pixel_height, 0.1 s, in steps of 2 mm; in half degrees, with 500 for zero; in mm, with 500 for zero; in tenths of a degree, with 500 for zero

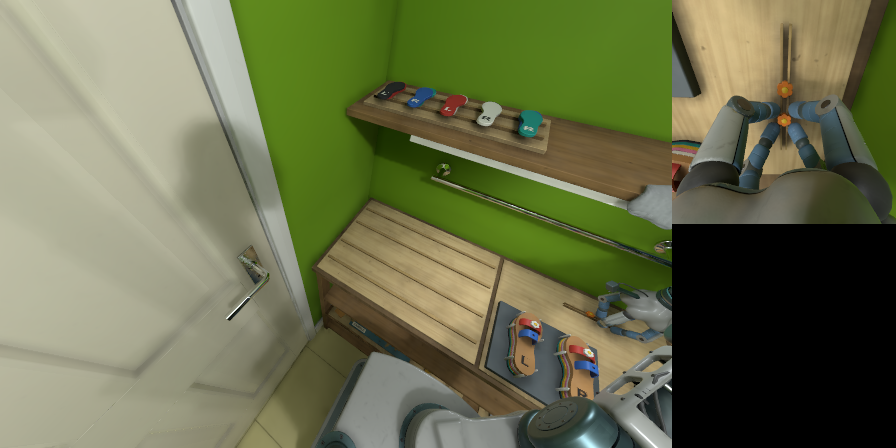R 825 707 204, 0 100 0, 98 0 20, 23, tips 0 -21 158, 22 0 157, 0 21 157, -21 0 158. Base. Camera 1497, 0 77 64, 100 0 0

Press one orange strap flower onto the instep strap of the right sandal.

R609321395500500500491t500505500i495500500m500495500r505500500 B500500500
